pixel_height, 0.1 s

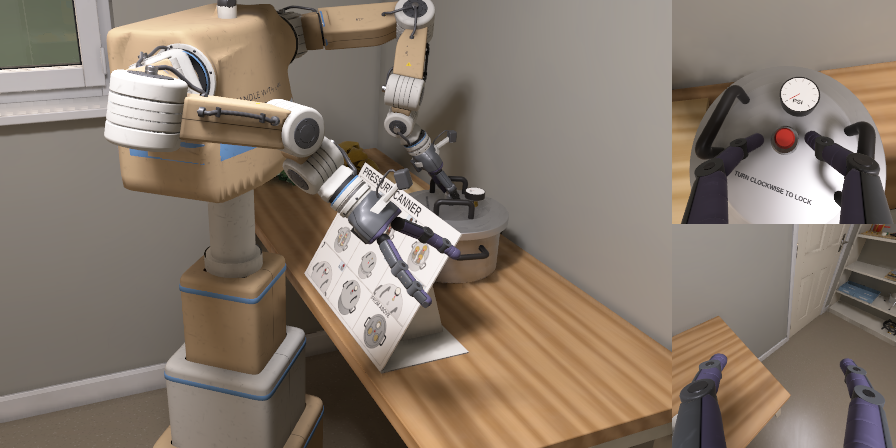R 150 471 898, 76 57 -32, -40 2 -92, 126, tips 0 -75 146, 0 74 147. L 281 622 1594, 55 82 16, 28 0 -96, 46, tips 0 32 146, 0 -31 146. Base. Camera 801, 1 40 91, 100 -1 0

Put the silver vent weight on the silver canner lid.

R437272330t500500500i500500500 L449190185500500500501t500500500i500500500 B500500500
